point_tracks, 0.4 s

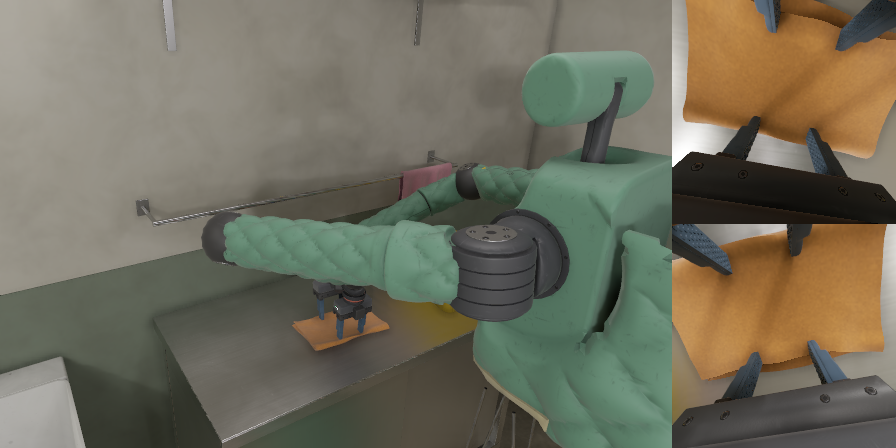R -14 290 1649, 1 94 34, -87 18 -46, 64. L 44 332 1556, -7 89 45, 87 -17 47, 64. Base. Camera 948, 3 -92 -40
0: (330.1, 278.5, 1.608)
1: (341.9, 308.2, 1.668)
2: (319.4, 315.0, 1.629)
10: (352.4, 298.4, 1.502)
11: (360.8, 326.7, 1.576)
12: (337.5, 334.1, 1.536)
base: (0.000, 0.000, 0.000)

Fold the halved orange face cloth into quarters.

0: (329.9, 281.0, 1.611)
1: (341.7, 310.5, 1.671)
2: (319.2, 317.3, 1.633)
10: (352.1, 300.4, 1.505)
11: (360.5, 328.5, 1.579)
12: (337.2, 335.9, 1.540)
